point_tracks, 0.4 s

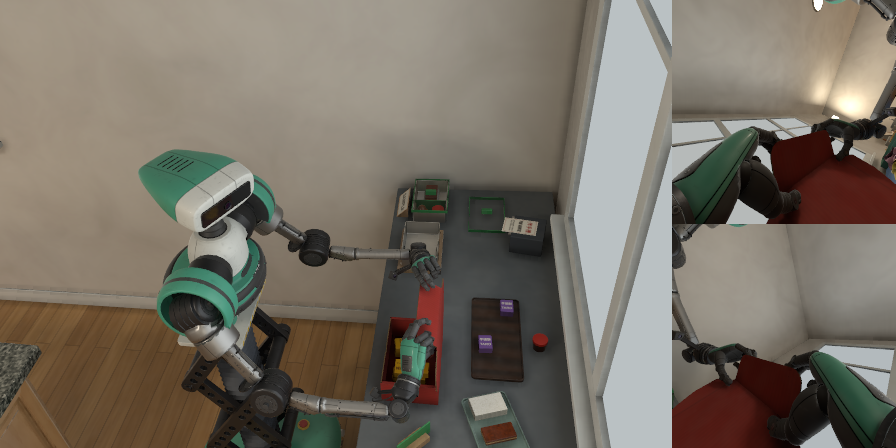R 245 294 1740, 67 -39 63, -31 -92 -23, 53, tips 14 14 124, 24 82 125, 6 81 125, -10 40 66, -21 39 60. L 275 189 1865, 38 69 -62, 43 47 77, 52, tips 15 -15 125, 23 -83 125, 6 -81 125, -10 -40 66, -21 -39 59. Base. Camera 1607, -10 -76 -64
0: (399.9, 357.3, 1.664)
1: (431.3, 346.0, 1.749)
2: (423.5, 321.8, 1.732)
3: (0.014, 0.014, 0.124)
4: (0.024, 0.082, 0.125)
5: (0.006, 0.081, 0.125)
6: (-0.010, 0.040, 0.066)
7: (-0.021, 0.039, 0.060)
10: (412.9, 259.1, 1.940)
11: (435.8, 294.4, 1.893)
12: (428.0, 284.6, 1.837)
13: (0.015, -0.015, 0.125)
14: (0.023, -0.083, 0.125)
15: (0.006, -0.081, 0.125)
16: (-0.010, -0.040, 0.066)
17: (-0.021, -0.039, 0.059)
base: (0.000, 0.000, 0.000)

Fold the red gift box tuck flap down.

0: (397.3, 368.4, 1.693)
1: (432.2, 353.1, 1.766)
2: (417.6, 327.7, 1.751)
3: (0.014, 0.008, 0.124)
4: (0.025, 0.085, 0.125)
5: (0.006, 0.083, 0.125)
10: (410.6, 269.9, 1.971)
11: (436.9, 301.7, 1.913)
12: (422.1, 291.0, 1.856)
13: (0.012, -0.006, 0.124)
14: (0.024, -0.086, 0.125)
15: (0.006, -0.084, 0.125)
17: (-0.022, -0.039, 0.059)
